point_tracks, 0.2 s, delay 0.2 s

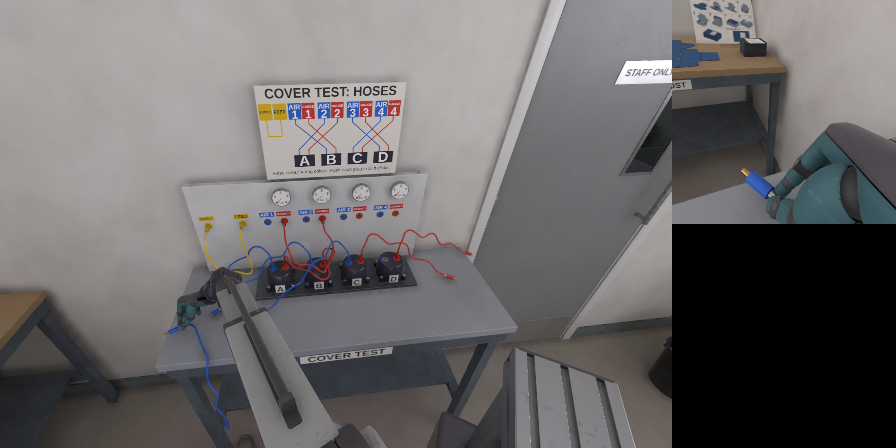R -479 318 937, -30 94 14, -82 -33 47, 0, tips 17 46 122, 16 62 122, 6 34 73, -8 29 63, -16 29 72. Base. Head -64 35. Camera 1696, 0 -82 -58
0: (191.3, 289.4, 0.921)
1: (184.1, 326.0, 0.933)
2: (180.3, 322.8, 0.942)
3: (0.017, 0.046, 0.122)
4: (0.016, 0.062, 0.122)
5: (0.006, 0.034, 0.073)
6: (-0.008, 0.029, 0.063)
7: (-0.016, 0.029, 0.072)
base: (0.000, 0.000, 0.000)
head: (-1.123, 0.615)

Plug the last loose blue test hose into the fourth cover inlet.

0: (191.9, 287.5, 0.919)
1: (184.3, 324.0, 0.931)
2: (180.7, 320.8, 0.940)
3: (0.018, 0.065, 0.113)
4: (0.019, 0.044, 0.117)
5: (0.007, 0.033, 0.071)
6: (-0.008, 0.029, 0.062)
7: (-0.014, 0.029, 0.071)
